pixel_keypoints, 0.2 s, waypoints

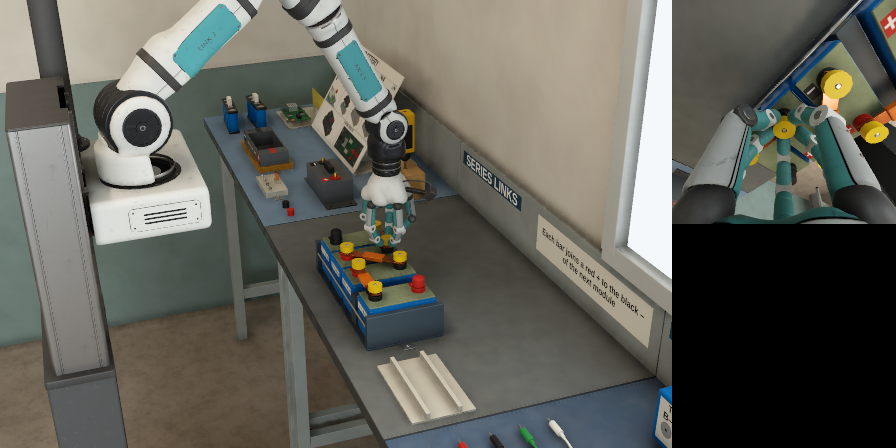R 108 26 1946, 3 90 44, -99 9 -11, 24, tips 0 -20 147, 20 -6 147, 12 17 147, -12 16 147, -19 -6 147. Base. Camera 1858, -3 -90 -44

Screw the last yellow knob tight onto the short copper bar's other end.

R548441500555518496543515504t500512493i483505490m489485489r512485489l517505489 B500500500
